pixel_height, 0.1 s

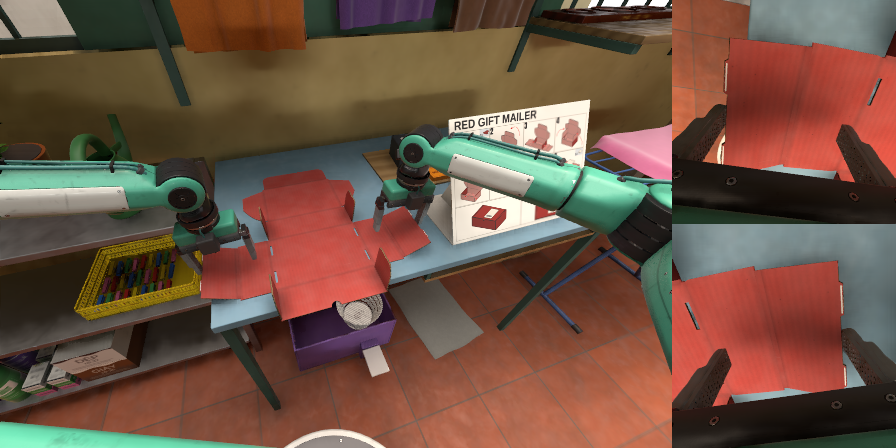R 158 470 489, -6 100 -2, 96 7 28, 108. L -243 470 366, 7 100 2, 95 -7 30, 108. Base. Head 4 44. Camera 514, 0 70 72, 100 0 0

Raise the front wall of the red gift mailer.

R394219056498499505472 L228256056501500495473 B500500500
